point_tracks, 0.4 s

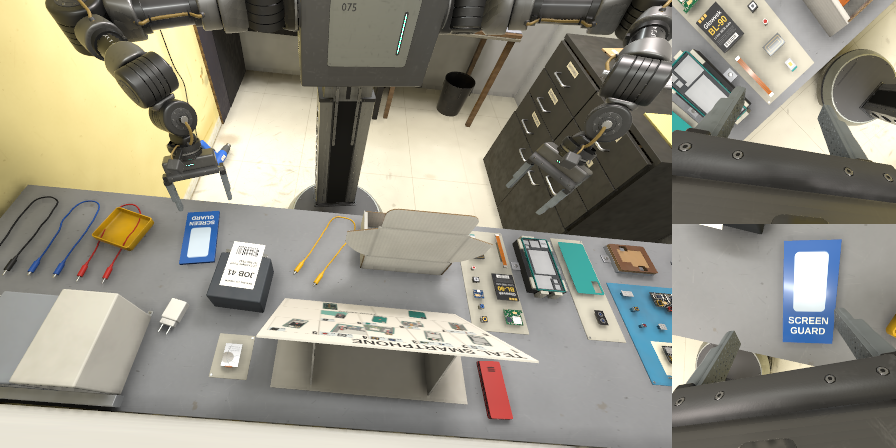R -330 -61 769, 6 80 60, -94 25 -24, 108. L 468 -68 750, -36 65 66, -52 -73 44, 84. Base. Camera 1584, 7 -55 -83
0: (187.1, 154.3, 0.697)
1: (229.6, 193.0, 0.784)
2: (176.8, 204.8, 0.753)
10: (568.1, 156.2, 0.671)
11: (509.4, 181.0, 0.773)
12: (542.9, 210.3, 0.728)
base: (0.000, 0.000, 0.000)

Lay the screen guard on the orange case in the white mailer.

0: (181.8, 169.6, 0.717)
1: (220.1, 210.3, 0.797)
2: (168.2, 213.3, 0.780)
10: (567.7, 156.3, 0.670)
11: (509.0, 181.1, 0.773)
12: (542.6, 210.4, 0.727)
